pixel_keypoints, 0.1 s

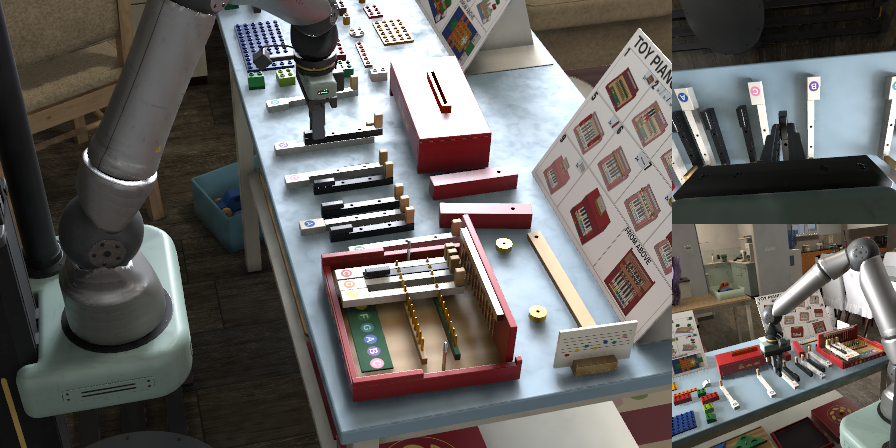R -32 -162 1767, 1 77 63, -23 -61 76, 10. Base. Camera 1059, -1 -78 -63

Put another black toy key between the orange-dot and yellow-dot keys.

R487278475489375477487366474 B500500500
